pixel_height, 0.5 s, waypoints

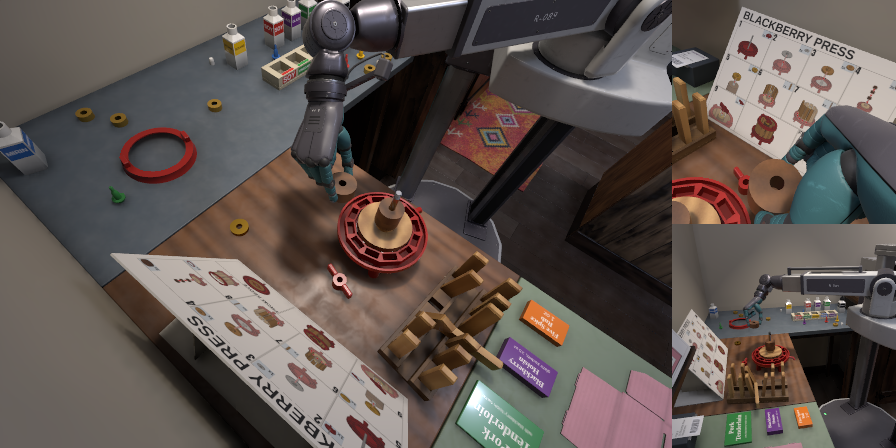R 52 434 348, 37 91 -20, -45 -1 -89, 23, tips 15 15 122, 15 73 123, 7 33 70, -8 28 64, -17 31 57. Base. Camera 641, 9 85 53, 99 -10 0

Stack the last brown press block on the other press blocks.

R397181219501465499485t500523495i503478496m500500501r500501498l501500501
